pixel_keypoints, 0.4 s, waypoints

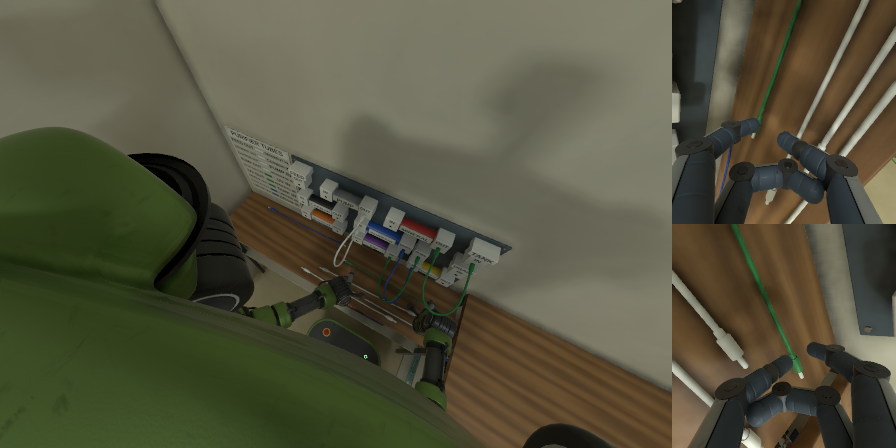R 372 362 935, 40 -4 92, 62 -72 -30, 0, tips 0 1 143, 12 33 147, -12 -20 99. L 60 253 994, 25 -19 95, -10 97 22, 0, tips 0 1 142, 12 -35 147, -12 21 98. Base. Camera 1795, 0 -49 -87

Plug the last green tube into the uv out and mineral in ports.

R584636508590635492593630493t500502499i500501500m500498499 L516585523511573524512566526t500500501i500500499m500500500 B500500500
